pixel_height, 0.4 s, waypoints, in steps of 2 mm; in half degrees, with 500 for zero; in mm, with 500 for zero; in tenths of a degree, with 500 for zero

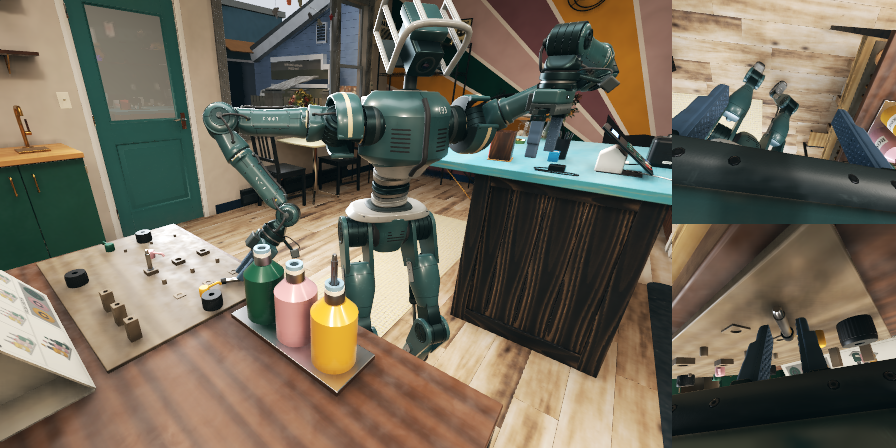R -253 472 781, -62 75 -22, 34 1 -94, 26. L 452 113 725, 0 100 0, -73 0 -68, 110. Base. Camera 1307, 1 38 92, 100 -2 0

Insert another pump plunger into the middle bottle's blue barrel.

R241276411 B500500500
